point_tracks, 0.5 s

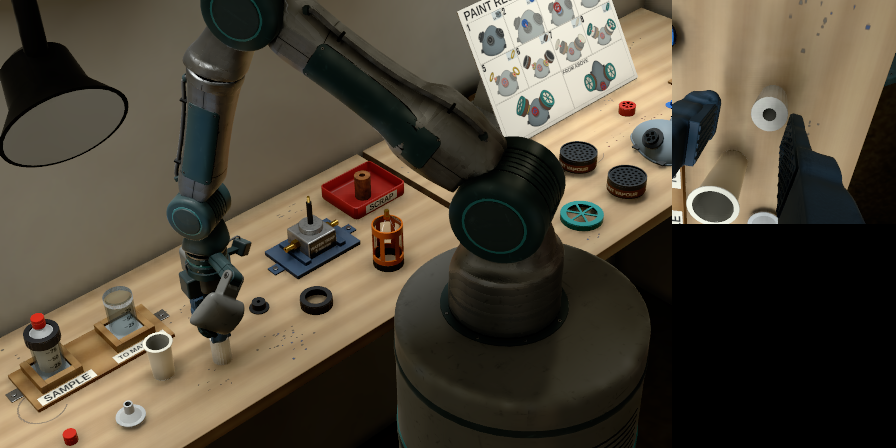R -189 173 1802, 5 80 60, 53 49 -69, 50. Base. Camera 1279, -6 -80 -60
0: (208.7, 273.0, 1.730)
1: (207.9, 318.8, 1.826)
2: (227.8, 342.7, 1.778)
base: (0.000, 0.000, 0.000)

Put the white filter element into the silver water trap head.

0: (214.8, 283.7, 1.739)
1: (213.8, 328.6, 1.836)
2: (233.7, 352.7, 1.787)
